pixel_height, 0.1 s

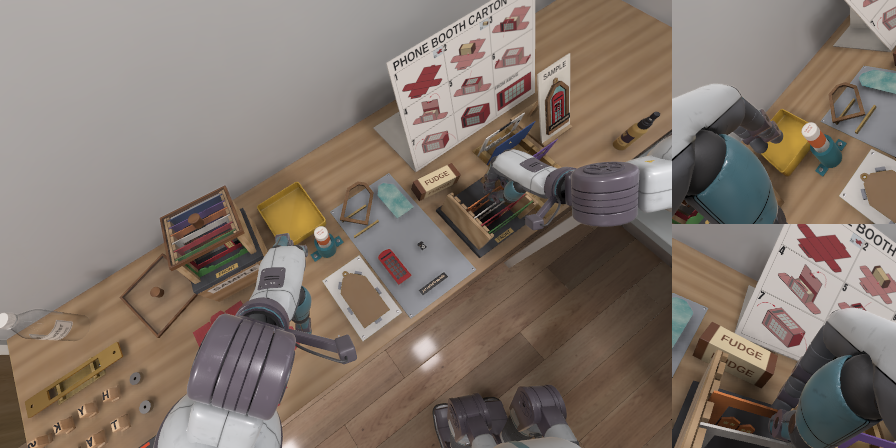R 301 684 355, -6 99 9, -35 -11 93, 0, tips 21 48 153, 25 65 155, 9 56 79. L -116 550 109, 0 100 0, 13 0 -99, 119, tips 21 14 152, 30 -130 154, 6 -130 154. Base. Camera 790, -9 92 38, 100 10 0

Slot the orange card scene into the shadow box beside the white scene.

R491191103500500500500t501510496i502489496m500499501 L300288240 B500500500
